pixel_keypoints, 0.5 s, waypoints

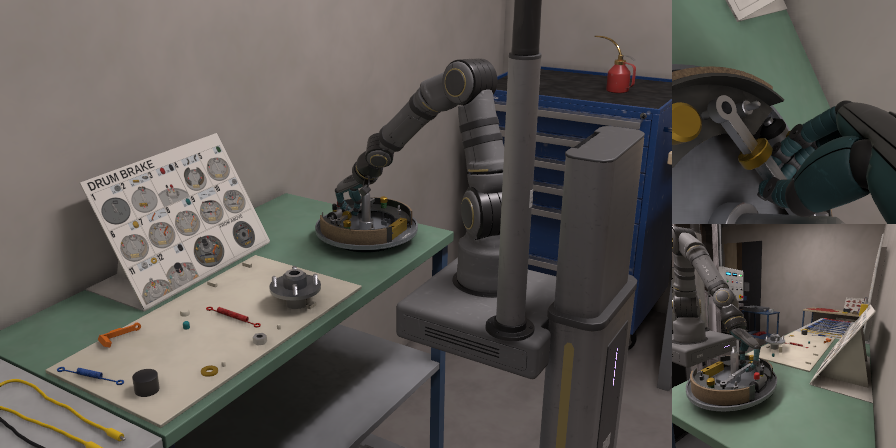R 40 -32 2039, 18 80 58, -84 -18 51, 5, tips 13 31 104, 20 48 106, 5 49 105. Base. Camera 1689, -3 -92 -38

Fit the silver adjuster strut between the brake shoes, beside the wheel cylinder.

R507428502518488503512486501t502517493i498490497m500493496 B500500500
